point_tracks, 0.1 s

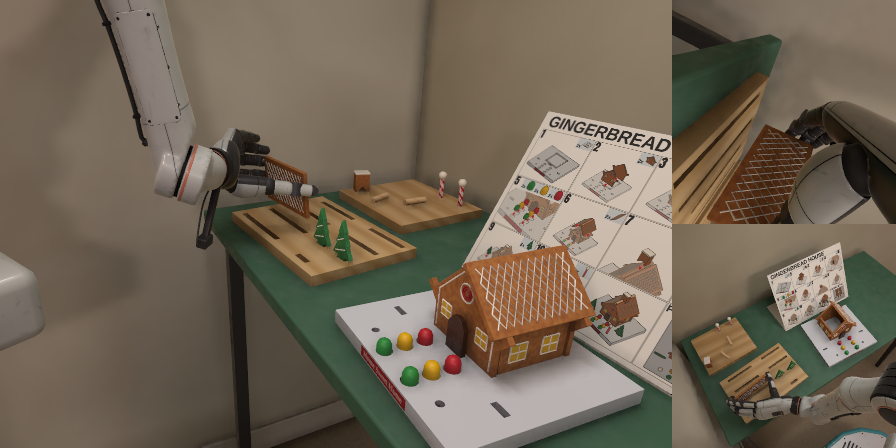R -98 -89 1010, 80 2 60, -57 -29 77, 136, tips 25 -18 174, 32 151 173, 5 146 174, -18 162 165, -40 159 138. Base. Camera 1181, 3 -93 -37
0: (228.9, 172.6, 0.938)
1: (306.2, 186.9, 0.950)
2: (266.7, 169.3, 1.071)
3: (0.025, -0.018, 0.174)
4: (0.032, 0.151, 0.173)
5: (0.005, 0.146, 0.174)
6: (-0.018, 0.162, 0.165)
7: (-0.040, 0.159, 0.138)
base: (0.000, 0.000, 0.000)

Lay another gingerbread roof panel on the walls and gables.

0: (223.7, 154.5, 0.916)
1: (302.8, 158.2, 0.941)
2: (257.0, 151.8, 1.050)
3: (0.024, -0.002, 0.179)
4: (0.032, 0.143, 0.175)
5: (0.005, 0.140, 0.175)
